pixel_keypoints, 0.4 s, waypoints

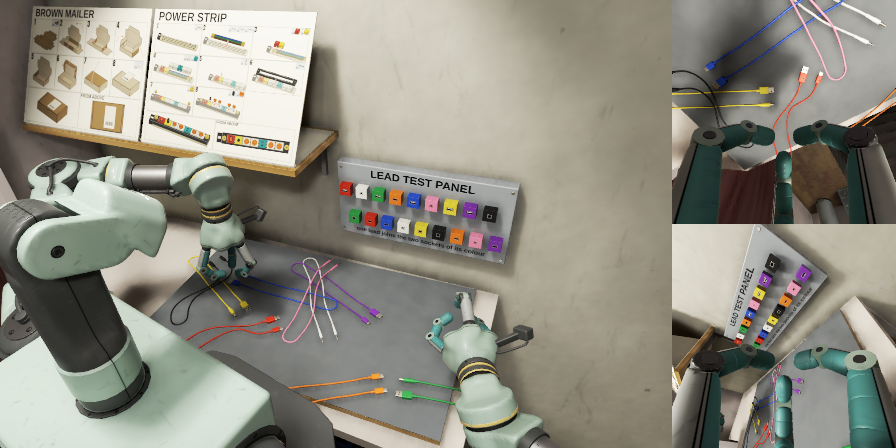R 224 158 839, 5 -46 89, 5 89 46, 24, tips 0 -20 132, 17 10 132, -17 10 132. L -228 107 996, 6 83 56, 91 19 -37, 24, tips 0 20 133, 17 -10 133, -17 -10 132. Base. Camera 799, -6 -83 -56

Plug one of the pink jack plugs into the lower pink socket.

R634695503621613505619638502t500500499i500500500m500500500 L437587500451659491438641507i500500500m500500500 B500500500
